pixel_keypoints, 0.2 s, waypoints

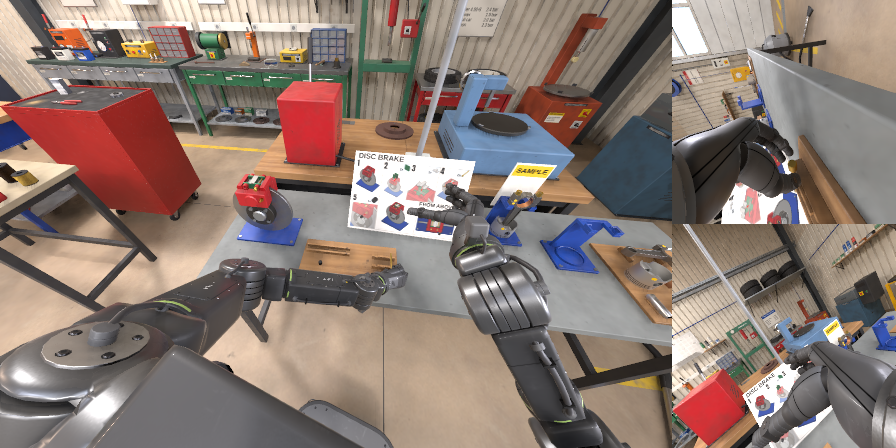R 177 -44 412, -51 -44 74, 84 -45 31, 81, tips 13 -10 103, 18 89 104, 3 90 105, -11 90 102, -24 88 86. L 185 158 739, 12 -22 97, -99 -10 10, 22, tips 13 -22 105, 20 -57 106, 6 -57 105, -9 -34 55, -18 -33 50. Base. Camera 1458, 0 -69 -72

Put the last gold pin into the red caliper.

R663507499575480499613446499 L560596506546567505562571504t500500500i500499500m500500500r500500499l500500500 B500500500
